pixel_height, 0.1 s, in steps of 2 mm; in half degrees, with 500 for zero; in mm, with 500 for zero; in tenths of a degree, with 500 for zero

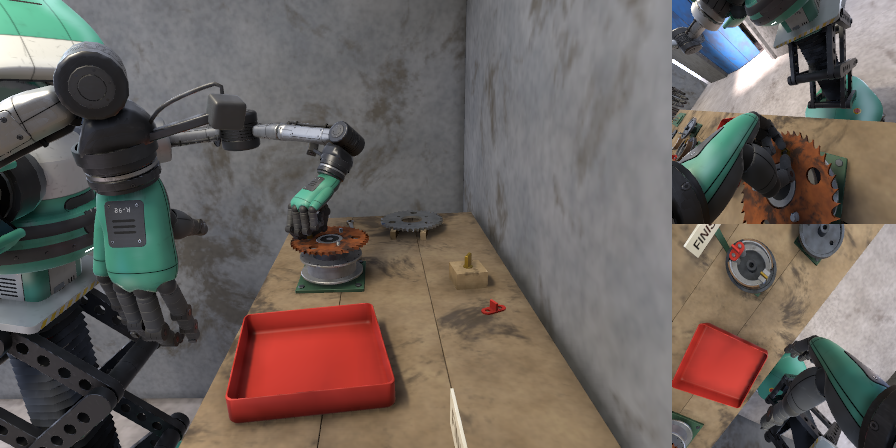R -168 203 454, 6 67 74, -6 74 -66, 96, tips 15 -12 123, 21 106 124, 4 106 125, -13 107 122, -28 104 102. L -79 338 913, 0 100 0, 79 0 62, 2, tips 18 -34 106, 18 -58 108, 6 -43 74, -10 -40 66, -21 -39 59. Base. Camera 1249, -2 32 95, 100 7 0

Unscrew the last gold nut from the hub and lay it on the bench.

R192278523t500500500i500500500r500500500l500500500 L309238456500480500499t501499498i500502498m500500499r500500499l500500499 B500500500
